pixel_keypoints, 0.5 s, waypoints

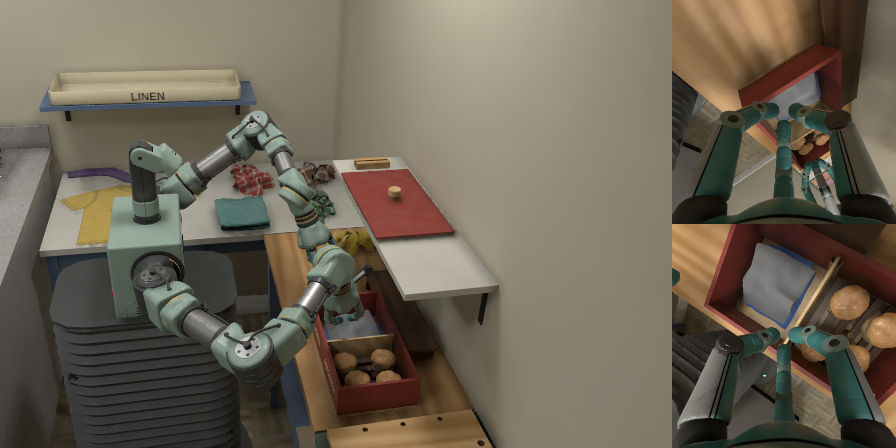R 21 227 1645, 11 57 81, 19 79 -58, 13, tips 0 -14 146, 13 7 146, -13 7 146. L -23 130 1813, 34 89 31, 90 -40 15, 14, tips 0 15 146, 13 -8 147, -13 -8 147. Base. Camera 1156, 4 -87 -49

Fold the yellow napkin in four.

R503599500506628499509641501i500500500m500500500 L464469575486519573464524588t500520500i516491500m484491500 B500500500
